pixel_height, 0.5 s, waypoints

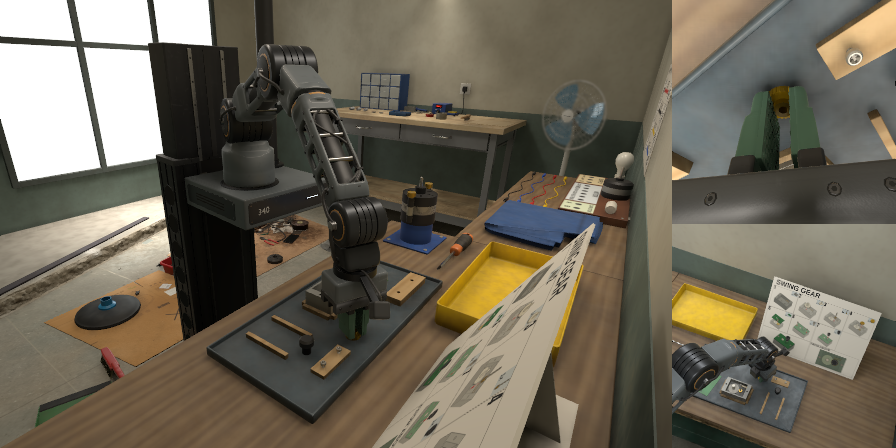R 38 403 551, 0 100 0, -88 0 -48, 12. Base. Camera 432, 1 37 93, 100 -2 0

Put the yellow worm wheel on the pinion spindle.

R341278092500559500496 B500500500
